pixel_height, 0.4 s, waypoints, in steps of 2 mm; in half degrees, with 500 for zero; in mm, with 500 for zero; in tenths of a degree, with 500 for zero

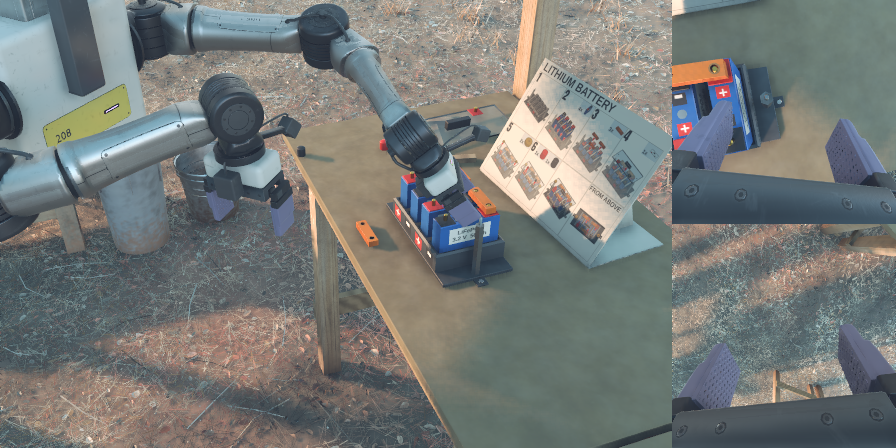R -137 625 898, 7 100 2, 88 -5 -47, 94. L 218 799 1173, 61 80 -1, -2 0 -100, 89. Base. Camera 1843, -2 58 81, 100 3 0

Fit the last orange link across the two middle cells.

R252213609 L406207490500480501505 B500500500
